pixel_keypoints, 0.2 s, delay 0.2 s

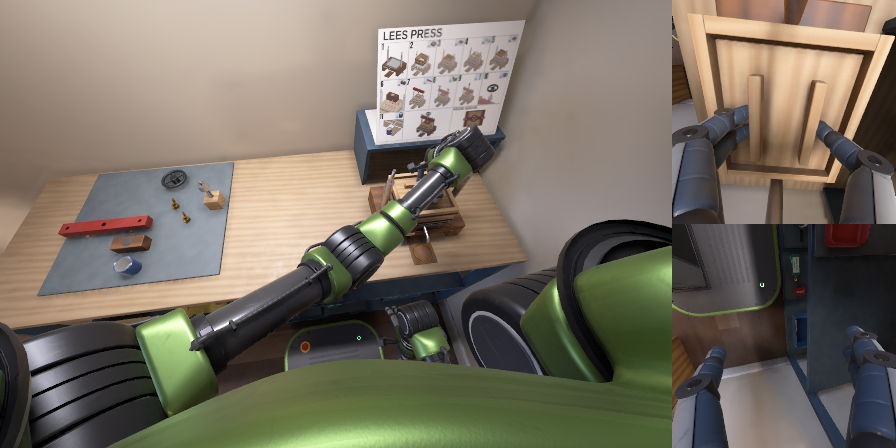R 196 355 744, -4 27 96, -15 -95 26, 126, tips 0 -75 146, 12 74 147, -12 74 147. L 275 -107 717, 0 51 86, -13 -86 50, 64, tips 0 40 145, 12 -41 146, -12 -41 146. Base. Head -9 60. Camera 1526, 0 -50 -87

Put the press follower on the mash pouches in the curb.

R571673500t500500500i500500500m500500500 L599408506582436502589463509t500501500i500499500m500499500
